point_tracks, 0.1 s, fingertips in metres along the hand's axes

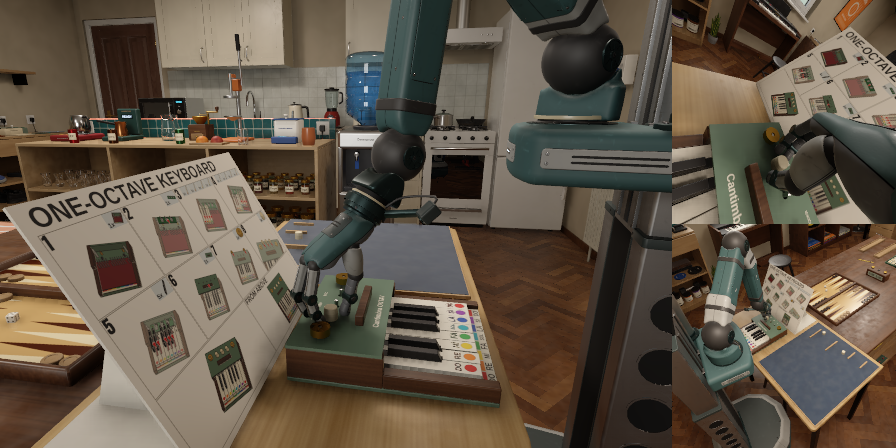R -6 121 565, 1 96 28, -90 13 -42, 25, tips 15 27 124, 24 68 125, 6 67 125. Base. Camera 341, -1 -96 -28
0: (329.6, 227.2, 0.531)
1: (345.2, 305.7, 0.574)
2: (315.9, 312.8, 0.555)
3 thumb: (0.015, 0.027, 0.124)
4 index: (0.024, 0.068, 0.125)
5 middle: (0.006, 0.067, 0.125)
base: (0.000, 0.000, 0.000)

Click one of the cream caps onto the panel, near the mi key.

0: (329.5, 227.2, 0.531)
1: (347.6, 305.0, 0.576)
2: (313.0, 313.5, 0.554)
3 thumb: (0.016, 0.021, 0.124)
4 index: (0.024, 0.069, 0.126)
5 middle: (0.006, 0.070, 0.125)
